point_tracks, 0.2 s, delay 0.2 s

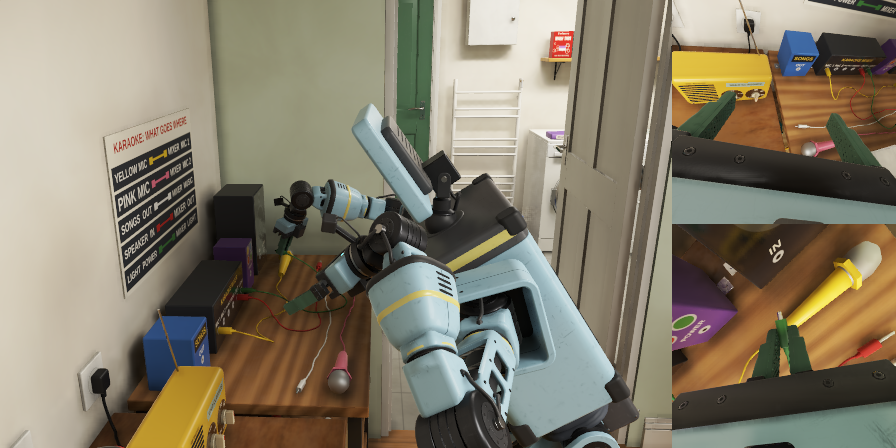R -172 84 1883, -32 83 46, 54 -24 81, 12. L -48 118 1033, -70 46 55, 42 -36 83, 110. Base. Camera 725, -1 -96 -29
0: (292.2, 218.0, 1.828)
1: (278.5, 250.4, 1.870)
2: (284.5, 247.7, 1.896)
10: (356.6, 261.1, 0.966)
11: (323.9, 273.8, 1.087)
12: (289.8, 307.5, 0.979)
base: (0.000, 0.000, 0.000)

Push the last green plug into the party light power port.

0: (286.9, 220.8, 1.813)
1: (273.1, 254.5, 1.847)
2: (275.4, 252.4, 1.865)
10: (356.5, 261.1, 0.966)
11: (323.9, 273.8, 1.087)
12: (289.7, 307.5, 0.979)
